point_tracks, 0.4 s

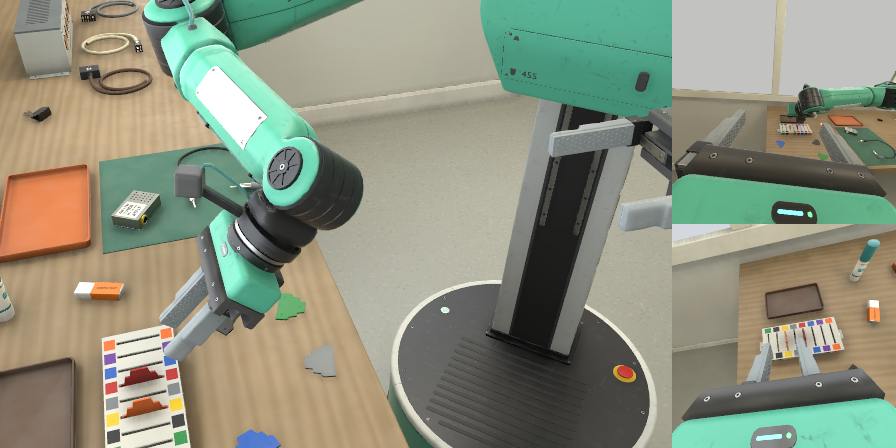R -160 108 661, -67 69 27, -30 -58 76, 35. L 212 -39 537, -98 16 -9, -16 -54 82, 110. Camera 1418, 0 -79 -61
0: (251.8, 248.8, 0.629)
1: (179.0, 350.4, 0.640)
2: (172.7, 311.4, 0.682)
10: (732.8, 152.9, 0.547)
11: (560.4, 140.0, 0.590)
12: (639.4, 217.8, 0.483)

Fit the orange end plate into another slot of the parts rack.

0: (265.5, 228.3, 0.619)
1: (191.4, 331.7, 0.631)
2: (184.4, 293.3, 0.673)
10: (732.6, 152.9, 0.547)
11: (560.1, 140.0, 0.590)
12: (639.2, 217.7, 0.483)
